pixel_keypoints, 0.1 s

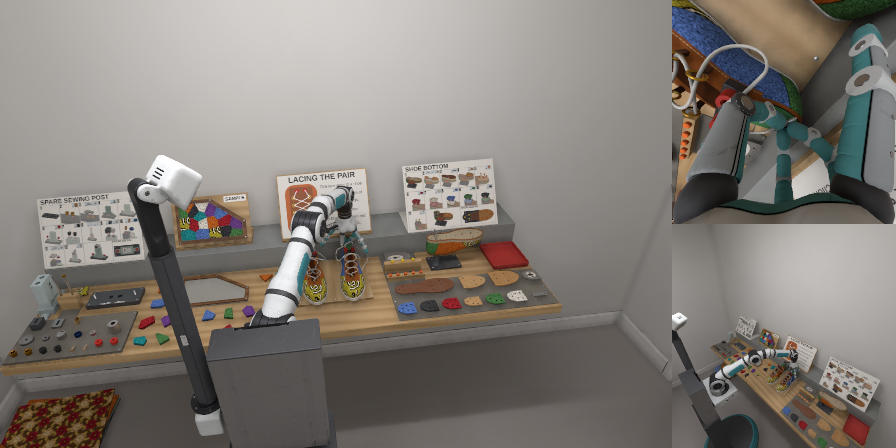R 44 87 1915, 5 82 57, 30 -56 77, 6, tips 0 -10 132, 99 -32 140, 7 9 132, -7 9 132, -99 -32 140. Base. Camera 1203, -5 -85 -53

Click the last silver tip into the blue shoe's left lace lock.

R508495500508531497510524503t500496501i512496490m501502500r498503500l487496489 B500500500
